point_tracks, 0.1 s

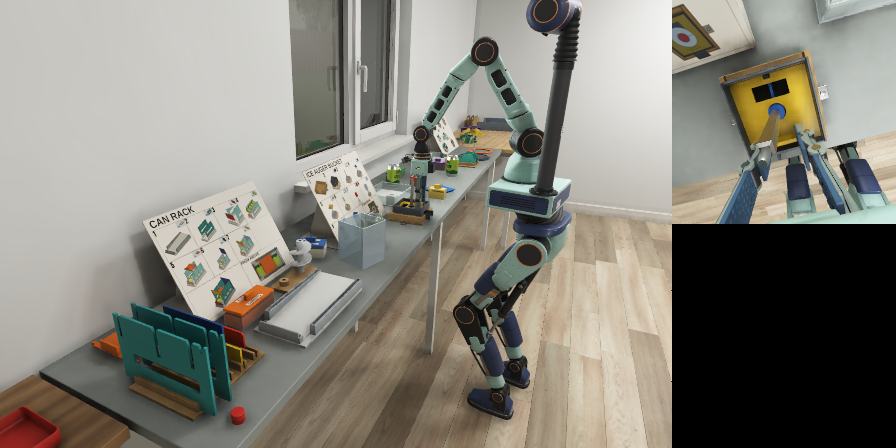R 347 -90 1763, 3 94 34, 49 -31 82, 35. Base. Camera 620, -2 -94 -35
0: (420.5, 172.5, 1.722)
1: (417.1, 203.0, 1.740)
2: (421.5, 199.4, 1.785)
base: (0.000, 0.000, 0.000)

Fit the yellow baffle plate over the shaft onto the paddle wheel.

0: (420.4, 173.3, 1.723)
1: (418.5, 202.5, 1.756)
2: (420.0, 201.2, 1.772)
